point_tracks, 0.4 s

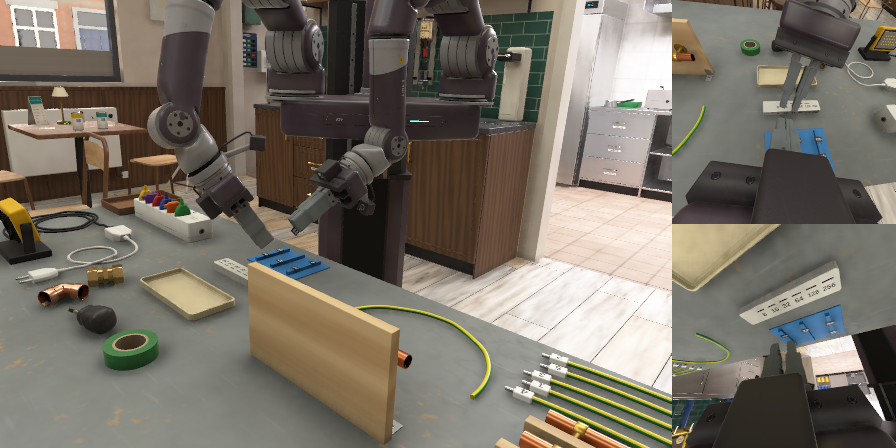R -124 22 809, 52 75 41, -41 -20 89, 10. L -64 -5 832, -70 65 -29, -54 -23 81, 0. Camera 336, 3 -95 -30
0: (216.1, 179.6, 0.760)
1: (263.3, 238.1, 0.796)
2: (258.3, 234.1, 0.823)
10: (346.4, 176.6, 0.867)
11: (294.9, 218.7, 0.840)
12: (300.6, 221.4, 0.824)

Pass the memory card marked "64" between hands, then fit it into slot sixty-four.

0: (223.2, 181.9, 0.763)
1: (270.3, 239.6, 0.800)
2: (264.8, 235.6, 0.826)
10: (353.3, 181.3, 0.865)
11: (296.4, 216.5, 0.841)
12: (300.8, 218.7, 0.823)
